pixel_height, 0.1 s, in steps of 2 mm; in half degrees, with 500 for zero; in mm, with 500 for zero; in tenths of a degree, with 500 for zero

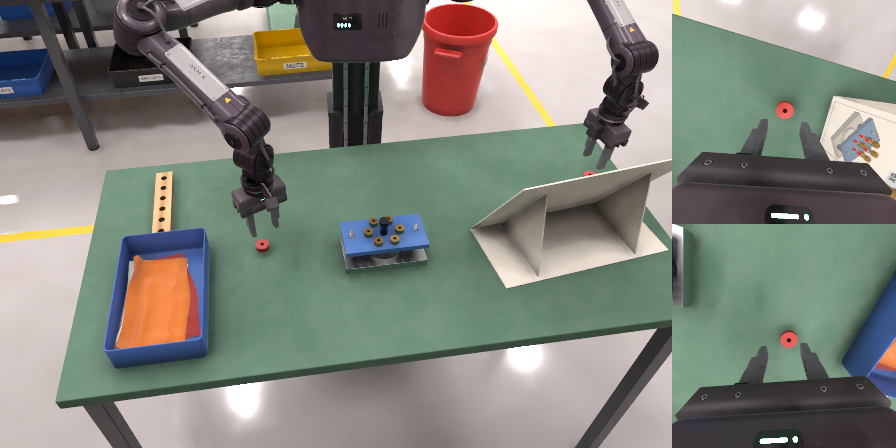R -180 933 907, 0 100 0, -86 0 -52, 46. L 658 936 1145, 0 100 0, 31 0 -95, 46. Base. Camera 1872, -1 72 70, 100 1 0

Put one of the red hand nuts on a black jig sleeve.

R260230460499491500500 L593157467500500500500 B500500500
